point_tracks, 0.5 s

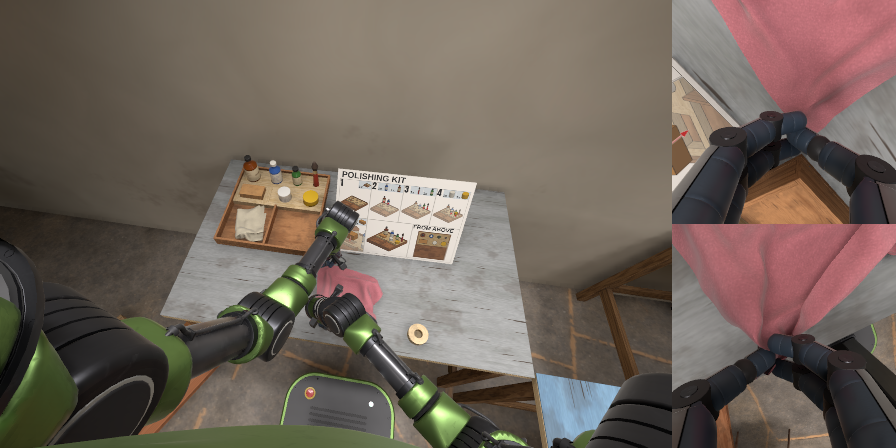R -34 286 892, 3 51 86, 84 45 -30, 0, tips 0 -16 143, 12 -4 143, -12 -4 144. L -18 121 995, 10 42 90, -80 58 -18, 0, tips 0 11 140, 12 9 142, -12 9 142. Base. Camera 977, 0 -53 -85
0: (320.4, 309.3, 0.789)
1: (320.4, 318.5, 0.895)
2: (326.1, 322.2, 0.889)
3: (0.000, -0.016, 0.143)
4: (0.012, -0.004, 0.143)
5: (-0.012, -0.004, 0.144)
10: (324.4, 247.2, 0.887)
11: (327.0, 261.9, 0.993)
12: (331.9, 258.3, 0.996)
13: (0.000, 0.011, 0.140)
14: (0.012, 0.009, 0.142)
15: (-0.012, 0.009, 0.142)
base: (0.000, 0.000, 0.000)

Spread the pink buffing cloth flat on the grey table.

0: (333.0, 305.2, 0.744)
1: (332.1, 312.3, 0.854)
2: (338.6, 315.2, 0.849)
3: (0.000, 0.011, 0.128)
4: (0.012, -0.021, 0.131)
5: (-0.012, -0.024, 0.130)
10: (318.1, 243.6, 0.842)
11: (326.9, 254.5, 0.952)
12: (331.3, 249.3, 0.954)
13: (0.000, 0.013, 0.146)
14: (0.012, -0.004, 0.146)
15: (-0.012, -0.004, 0.147)
